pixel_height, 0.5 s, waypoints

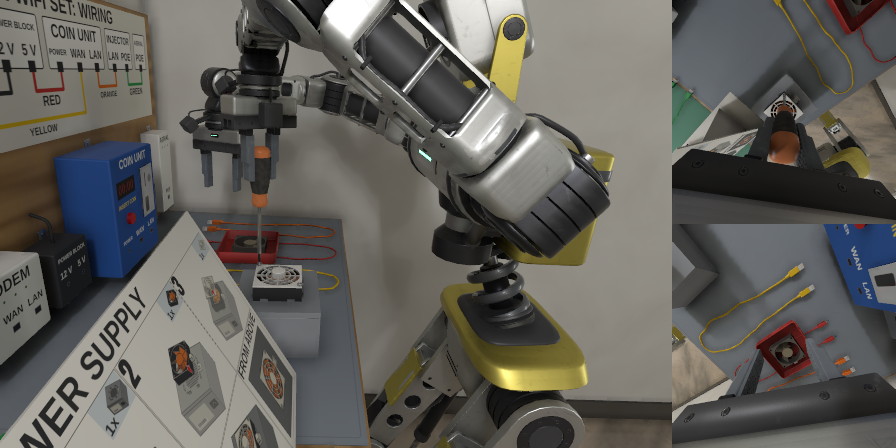R -234 245 902, 0 100 0, -95 0 31, 60. L -115 163 684, 1 100 -2, 78 0 62, 29. Base. Camera 447, 2 34 94, 100 -6 0

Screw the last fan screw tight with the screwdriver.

R222182202500500500500 L260171284500362501471 B500500500
